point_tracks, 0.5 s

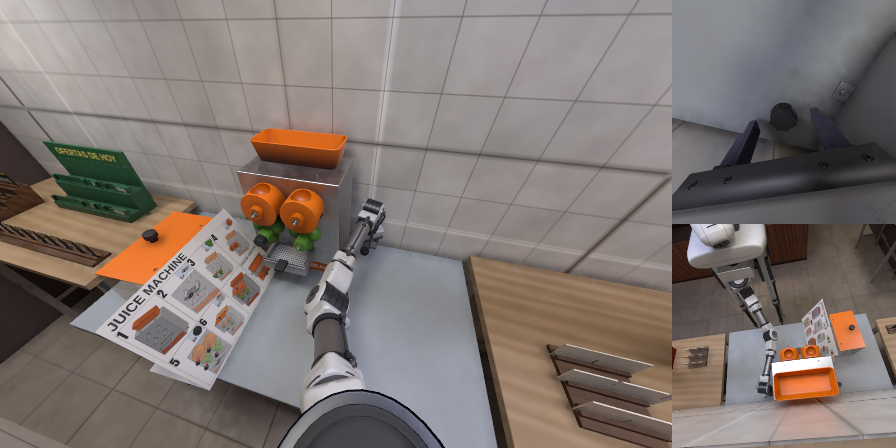R 121 100 934, -2 67 74, -96 19 -21, 71. Base. Camera 715, 0 -76 -65
0: (367.7, 228.2, 0.845)
1: (374.0, 244.6, 0.944)
2: (353.6, 249.4, 0.925)
base: (0.000, 0.000, 0.000)

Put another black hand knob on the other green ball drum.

0: (367.1, 230.8, 0.857)
1: (368.4, 248.0, 0.950)
2: (358.5, 250.3, 0.941)
